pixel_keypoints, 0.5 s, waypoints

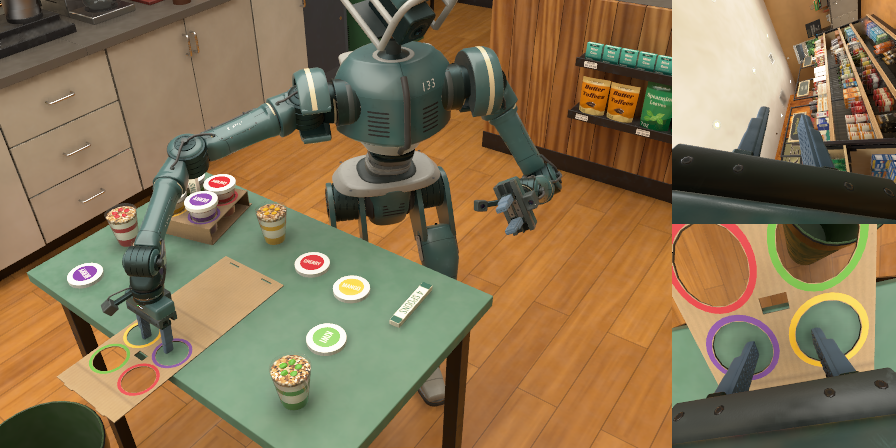R -391 253 1466, 0 85 52, -78 -33 53, 64. L 337 -10 1321, -41 30 -86, 42 90 11, 35. Base. Camera 1048, -6 -81 -58

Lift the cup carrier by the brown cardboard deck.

R313608501328679509315666494 L679467500674510500663472500 B500500500
